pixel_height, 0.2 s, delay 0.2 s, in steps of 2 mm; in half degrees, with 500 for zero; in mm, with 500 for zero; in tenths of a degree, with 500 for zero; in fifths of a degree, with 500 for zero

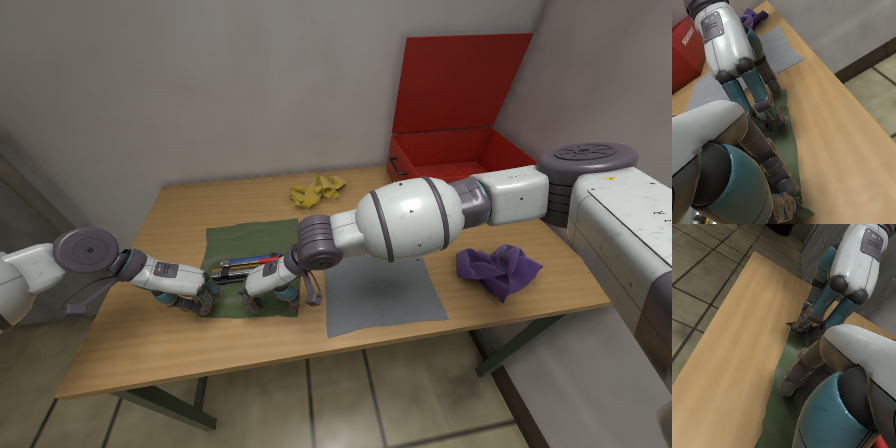R -153 592 309, -2 100 1, -100 -2 5, 70, tips 21 13 153, 30 103 155, 5 103 155. L -329 581 297, -1 100 0, -97 -1 -23, 0, tips 21 -53 150, 29 -69 154, 6 -65 152. Base. Head -12 45. Camera 1421, 0 71 71, 100 0 0

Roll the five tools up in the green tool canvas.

R274306410t500501500i500500500m500500500 L198307420t504479491i500517493m500505498
